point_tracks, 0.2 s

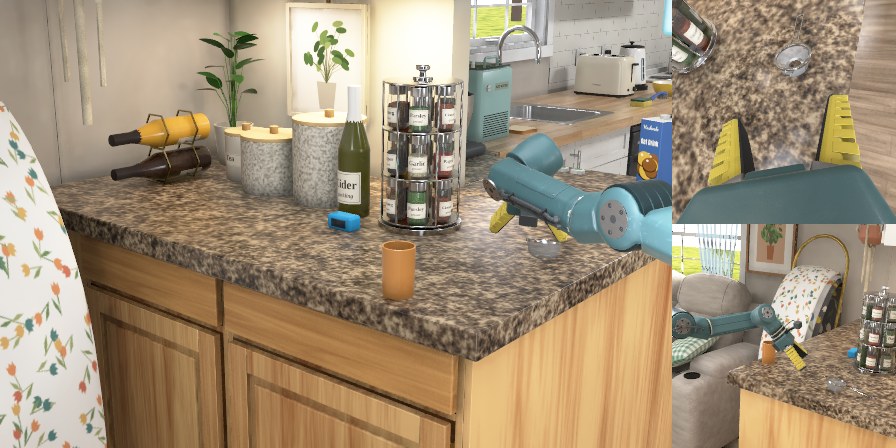R 357 14 1653, 13 51 85, 96 14 -23, 92. Base. Camera 1473, 0 -96 -27
0: (530.9, 195.6, 1.552)
1: (497.0, 226.4, 1.666)
2: (557.9, 234.8, 1.640)
base: (0.000, 0.000, 0.000)

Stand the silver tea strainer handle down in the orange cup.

0: (534.6, 192.7, 1.564)
1: (500.7, 223.4, 1.679)
2: (561.3, 231.7, 1.653)
